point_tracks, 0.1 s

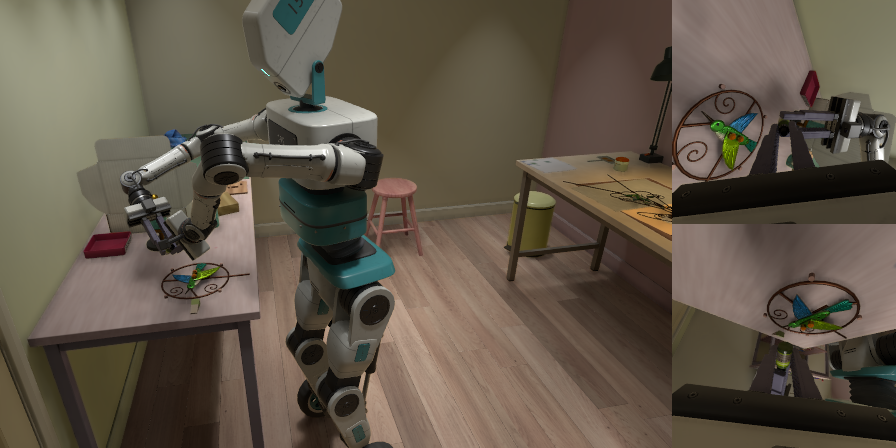R -502 73 1440, 55 78 -30, 75 -30 60, 24. L -478 66 1406, -55 25 80, -57 -81 -14, 18. Base. Camera 1579, -2 -90 -43
0: (149.6, 216.2, 1.475)
1: (159.9, 249.8, 1.426)
2: (173.9, 245.0, 1.453)
10: (183.6, 236.2, 1.311)
11: (167.1, 240.4, 1.404)
12: (175.3, 250.9, 1.409)
base: (0.000, 0.000, 0.000)

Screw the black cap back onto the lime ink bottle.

0: (149.4, 216.2, 1.475)
1: (160.4, 249.6, 1.427)
2: (173.4, 245.2, 1.451)
10: (183.1, 236.1, 1.310)
11: (166.2, 238.7, 1.403)
12: (175.7, 252.8, 1.408)
